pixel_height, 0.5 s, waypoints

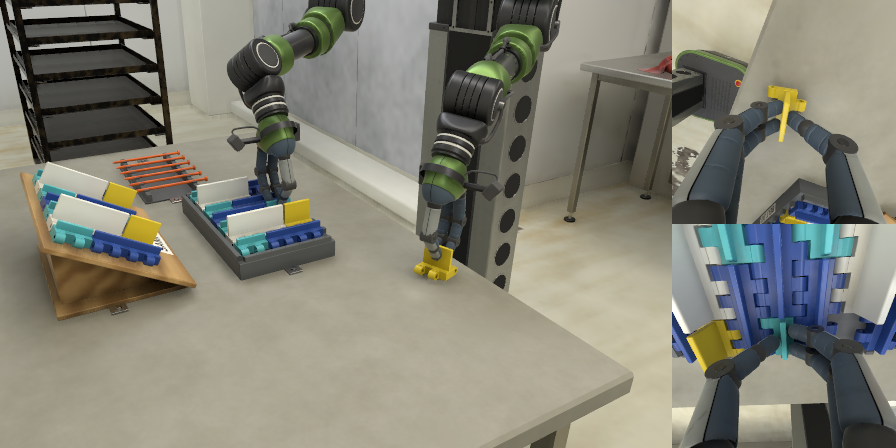R -103 422 1015, 0 100 0, -54 0 84, 9, tips 0 -13 144, 12 13 146, -12 12 146. L 166 435 840, 0 100 0, -59 1 -81, 1, tips 0 10 145, 12 -8 147, -12 -9 146. Base. Camera 482, 0 42 91, 100 -1 0

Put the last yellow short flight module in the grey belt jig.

R278179091500500500513t500493501i500506501m500507501 L412194111500533500499t500492496i500508496m500507497 B500500500
